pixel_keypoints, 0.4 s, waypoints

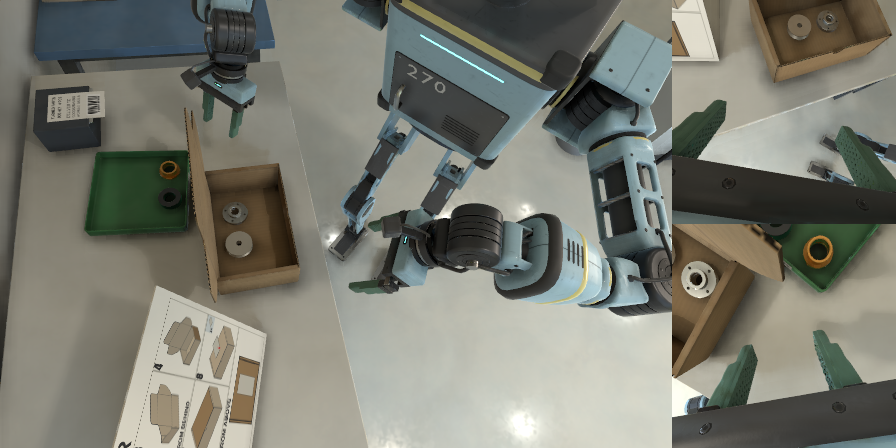R -247 -216 900, -30 61 73, -84 -54 10, 57. L 54 54 722, -64 18 75, 30 -83 46, 110. Base. Camera 859, 13 -44 -89

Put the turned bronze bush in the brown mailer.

R338263493358345503326332491 L585531500 B500500500
